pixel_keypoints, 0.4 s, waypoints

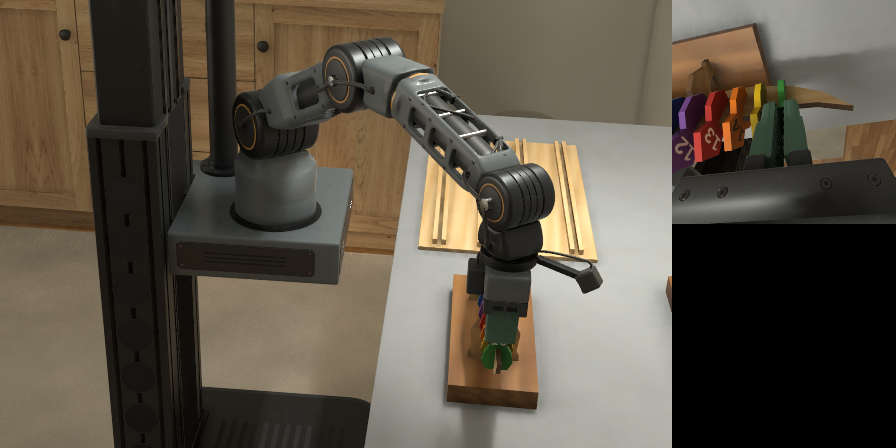R 209 134 1388, -2 89 46, -13 46 -88, 6. Base. Camera 888, 2 -89 -46

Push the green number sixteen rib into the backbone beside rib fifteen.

R671532500662643505663670495
